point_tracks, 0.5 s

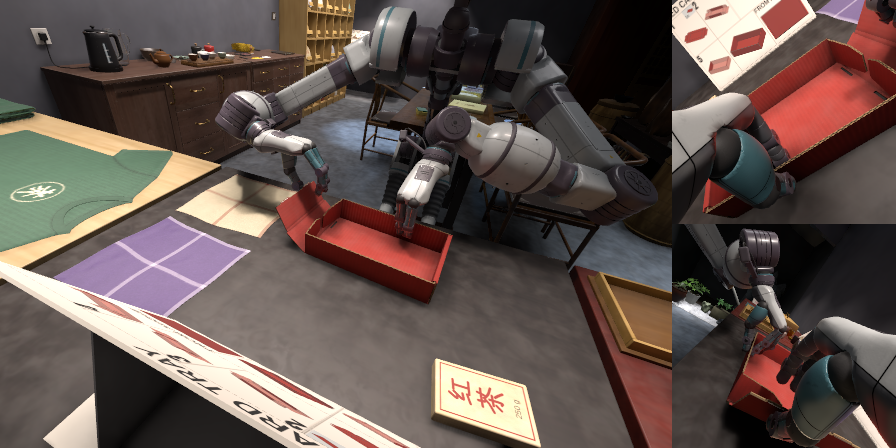R -60 -89 758, 36 89 29, 79 -12 -61, 39, tips 21 27 154, 30 87 155, 6 87 154. L 167 10 749, -8 83 56, 46 -46 76, 0, tips 21 -45 153, 28 -63 155, 6 -63 154. Base. Camera 1271, 10 -82 -56
0: (291.6, 140.7, 0.723)
1: (302.3, 189.4, 0.776)
2: (319.8, 185.0, 0.740)
3: (0.021, 0.027, 0.154)
4: (0.030, 0.087, 0.155)
5: (0.006, 0.087, 0.154)
10: (414.2, 183.0, 0.682)
11: (404.2, 225.0, 0.756)
12: (401.8, 228.8, 0.741)
13: (0.021, -0.045, 0.153)
14: (0.028, -0.063, 0.155)
15: (0.006, -0.063, 0.154)
base: (0.000, 0.000, 0.000)

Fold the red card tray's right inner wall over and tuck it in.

0: (301.3, 136.8, 0.685)
1: (312.8, 188.0, 0.737)
2: (330.8, 183.3, 0.706)
3: (0.021, 0.032, 0.153)
10: (413.6, 185.0, 0.684)
11: (403.8, 226.5, 0.759)
12: (401.4, 230.5, 0.744)
13: (0.023, -0.068, 0.145)
14: (0.029, -0.047, 0.148)
15: (0.007, -0.056, 0.151)
